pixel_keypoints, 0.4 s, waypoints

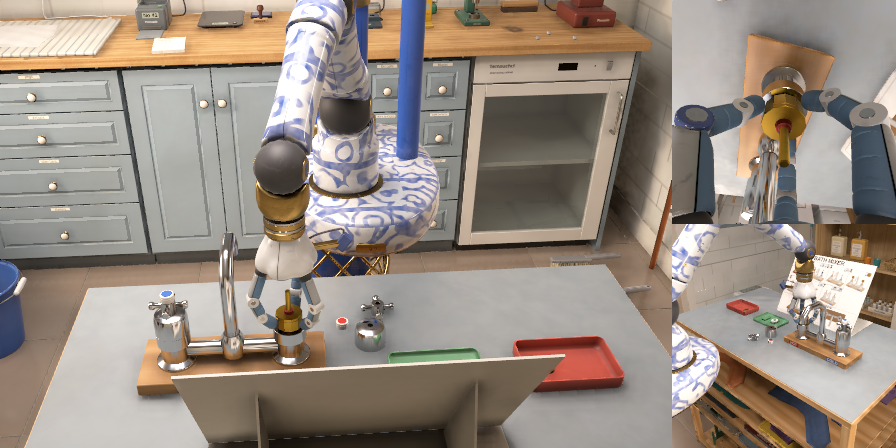R -72 140 1089, 1 86 50, -22 49 -84, 42, tips 0 -29 145, 27 11 145, -22 18 146. Base. Camera 1616, -1 -86 -51

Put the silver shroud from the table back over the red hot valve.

R448507484458587493444633478t500491501i506507501m490502501 B500500500
